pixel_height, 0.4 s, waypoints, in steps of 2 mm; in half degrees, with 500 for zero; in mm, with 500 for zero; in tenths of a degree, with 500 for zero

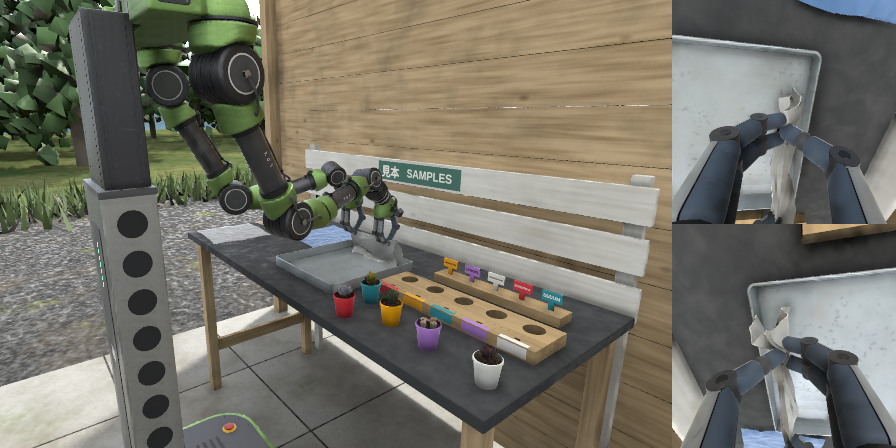R 168 420 1400, 8 99 7, -80 10 -59, 0, tips 0 -6 142, 12 7 144, -12 7 144. L 63 421 1545, 8 100 6, 80 -10 59, 0, tips 0 4 141, 12 -6 144, -12 -6 144. Base. Camera 1320, 0 25 97, 100 1 0

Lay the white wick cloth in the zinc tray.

R376254430517500476500t500521487i500482491m500481490 L343242429518500476500t500480488i500517491m500517491 B500500500
